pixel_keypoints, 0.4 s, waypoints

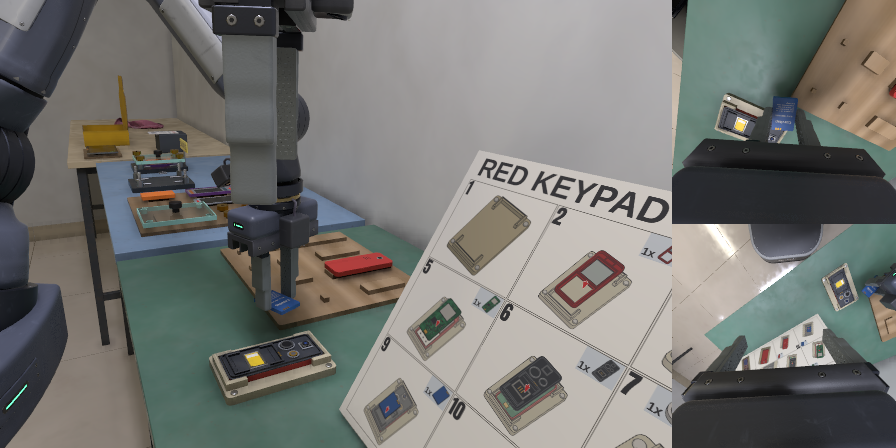R -38 -40 275, -3 95 31, 0 -31 95, 110. L -78 91 605, -2 95 31, 64 -23 73, 33. Base. Camera 336, 3 -95 -31

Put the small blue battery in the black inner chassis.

R432098499416434500447375500 L423490399427619414424650395 B500500500
